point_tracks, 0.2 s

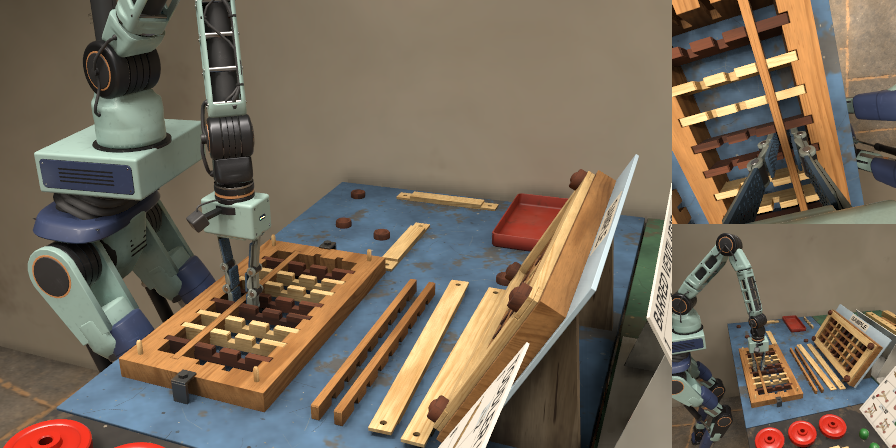R -155 123 1346, 3 92 38, -91 -13 39, 22. Base. Camera 658, -3 -92 -38
0: (237.0, 230.7, 1.300)
1: (253.6, 298.5, 1.338)
2: (231.8, 294.3, 1.355)
base: (0.000, 0.000, 0.000)

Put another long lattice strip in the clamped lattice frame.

0: (236.4, 224.5, 1.296)
1: (253.1, 292.7, 1.334)
2: (231.2, 288.5, 1.350)
